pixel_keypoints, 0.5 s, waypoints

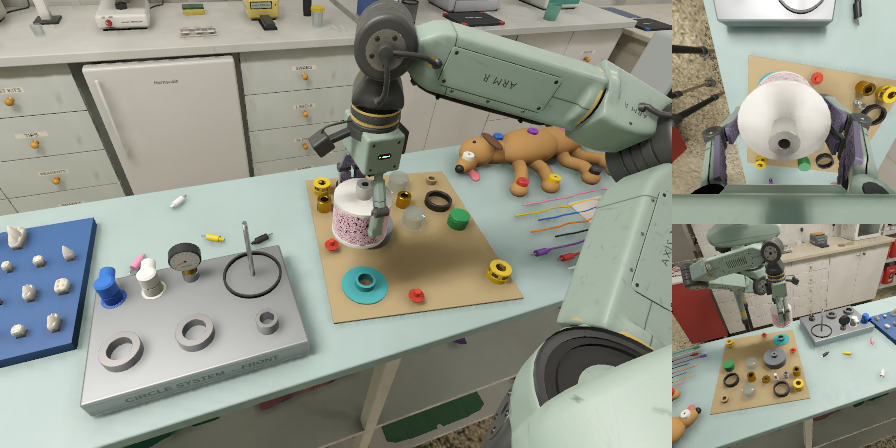R 41 -26 577, -5 72 69, -32 -66 67, 89. Base. Camera 558, 5 -72 -69

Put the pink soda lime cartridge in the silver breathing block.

R393323355412480373401414382 B500500500
